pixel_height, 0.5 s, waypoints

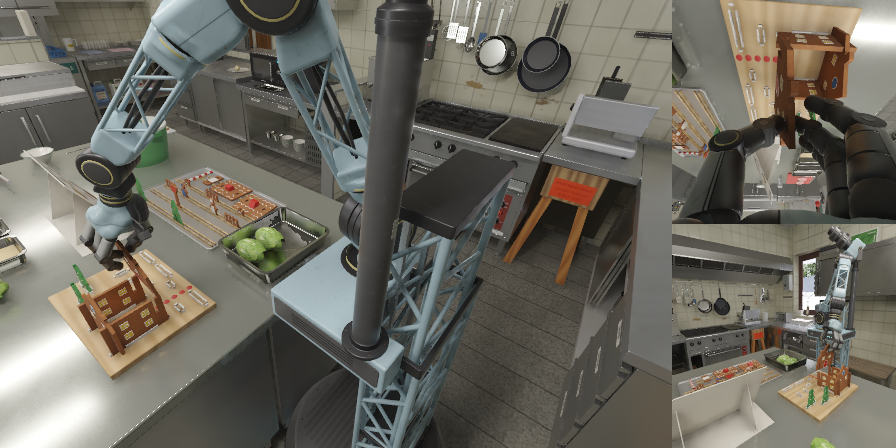R -504 540 656, -29 94 19, -61 -2 -80, 3, tips 0 -10 173, 30 34 178, 0 16 178, -30 34 178. Base. Camera 794, 2 57 82, 100 -3 0

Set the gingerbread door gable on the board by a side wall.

R125248251493496506497t500504497i500499500m500492497r500500500 B500500500
